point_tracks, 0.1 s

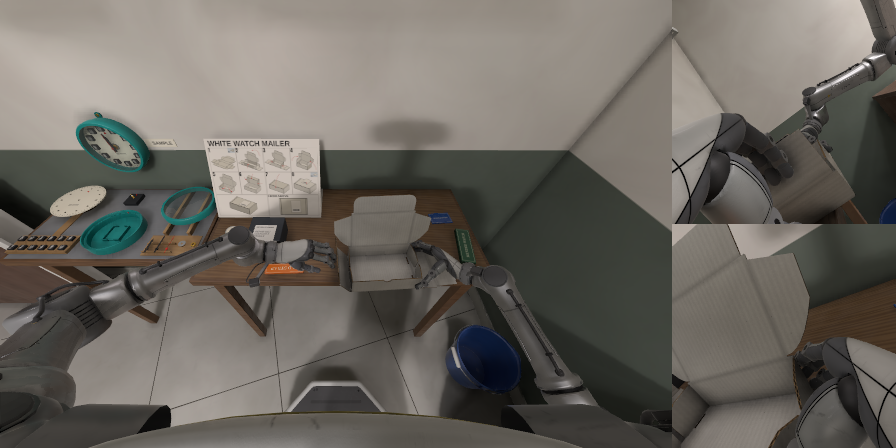R 246 135 736, -88 33 34, -3 -75 66, 104, tips 8 -21 127, 25 127 126, 7 126 127, -11 122 127. L -38 131 686, 66 47 59, -75 47 47, 45, tips 14 -20 134, 25 -81 135, 6 -83 136, -12 -82 131. Base. Head 0 49. Camera 1478, 0 -66 -75
0: (448.2, 253.7, 0.695)
1: (414.8, 281.5, 0.695)
2: (405.3, 248.5, 0.776)
3: (0.008, -0.021, 0.127)
4: (0.025, 0.127, 0.126)
5: (0.007, 0.126, 0.127)
6: (-0.011, 0.122, 0.127)
10: (292.4, 250.3, 0.615)
11: (315.2, 269.7, 0.701)
12: (330.6, 261.6, 0.671)
13: (0.014, -0.020, 0.134)
14: (0.025, -0.081, 0.135)
15: (0.006, -0.083, 0.136)
16: (-0.012, -0.082, 0.131)
base: (0.000, 0.000, 0.000)
head: (0.000, 0.850)

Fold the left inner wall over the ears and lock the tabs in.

0: (448.1, 253.8, 0.695)
1: (414.7, 281.6, 0.695)
2: (405.2, 248.7, 0.776)
3: (0.003, -0.010, 0.130)
4: (0.025, 0.122, 0.128)
5: (0.006, 0.123, 0.128)
6: (-0.010, 0.119, 0.128)
10: (298.3, 250.0, 0.615)
11: (322.2, 268.7, 0.699)
12: (337.1, 260.2, 0.667)
13: (0.013, -0.021, 0.134)
15: (0.007, -0.082, 0.136)
